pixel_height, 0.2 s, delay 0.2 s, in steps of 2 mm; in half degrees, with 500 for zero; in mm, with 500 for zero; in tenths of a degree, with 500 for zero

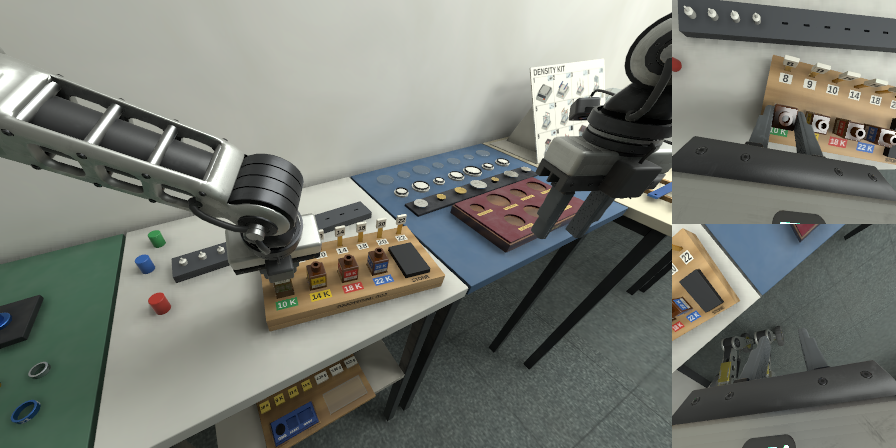R 308 239 287, 0 100 0, 100 0 4, 40. L -90 329 294, -12 91 39, 96 0 29, 29. Base. Camera 1240, 0 63 78, 100 0 0

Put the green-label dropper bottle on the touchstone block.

R559226501 L280270453500500500496 B500500500
